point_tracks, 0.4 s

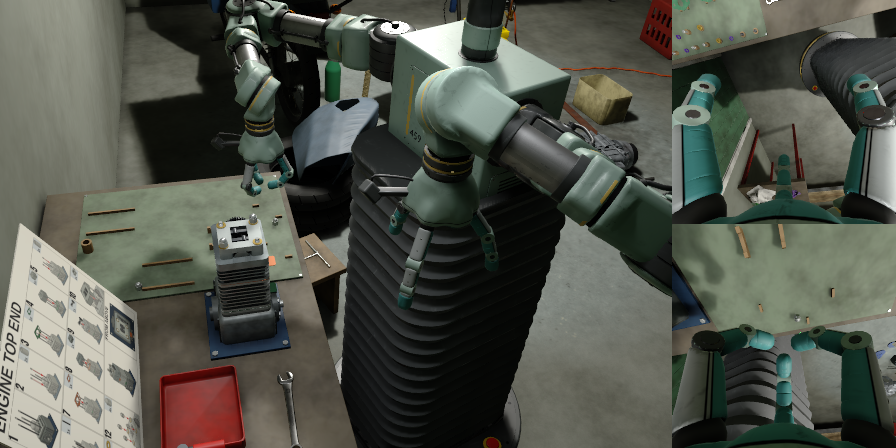R -160 -79 1424, -3 77 64, 49 -55 68, 21, tips 0 -21 132, 15 9 131, -15 9 131. L 127 50 869, -3 77 64, -51 -56 65, 142, tips 0 82 147, 71 -41 147, -71 -41 147. Base. Camera 971, 3 -77 -63
0: (259.7, 140.8, 1.347)
1: (257.0, 192.0, 1.410)
2: (267.5, 182.5, 1.437)
3: (0.000, -0.021, 0.132)
4: (0.015, 0.009, 0.131)
5: (-0.015, 0.009, 0.131)
10: (442.1, 188.0, 0.792)
11: (395.3, 226.2, 0.922)
12: (468.9, 298.4, 0.816)
13: (0.000, 0.082, 0.147)
14: (0.071, -0.041, 0.147)
15: (-0.071, -0.041, 0.147)
base: (0.000, 0.000, 0.000)

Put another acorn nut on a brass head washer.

0: (263.3, 152.5, 1.389)
1: (260.1, 202.2, 1.450)
2: (271.0, 191.9, 1.481)
3: (0.000, -0.020, 0.133)
4: (0.017, 0.011, 0.133)
5: (-0.018, 0.011, 0.133)
